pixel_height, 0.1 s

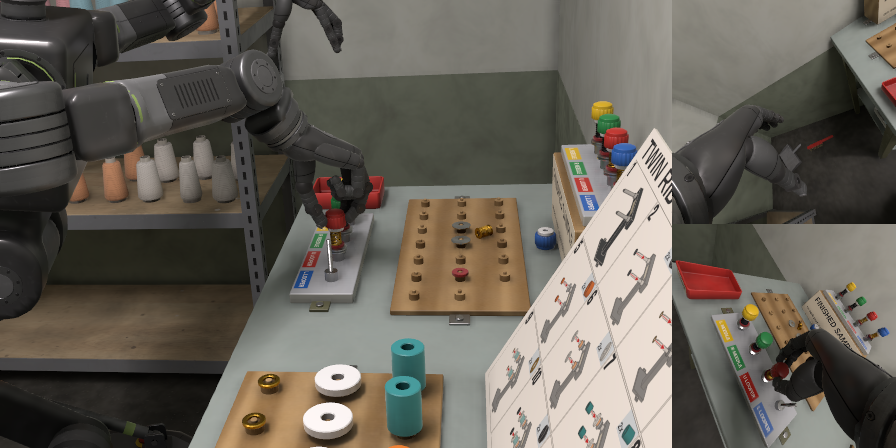R -34 428 1053, 3 100 1, 89 -3 46, 22, tips 15 30 124, 24 66 126, 6 66 125, -10 40 66, -21 39 59. L -79 311 1562, 0 100 0, -99 0 -12, 96, tips 15 12 123, 21 -106 124, 4 -106 125, -13 -107 122, -28 -104 102. Base. Camera 508, -3 39 92, 100 7 0

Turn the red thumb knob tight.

R332213080500545500483t503523491i498486495m499485494r500500497l501500497 L304048196 B500500500
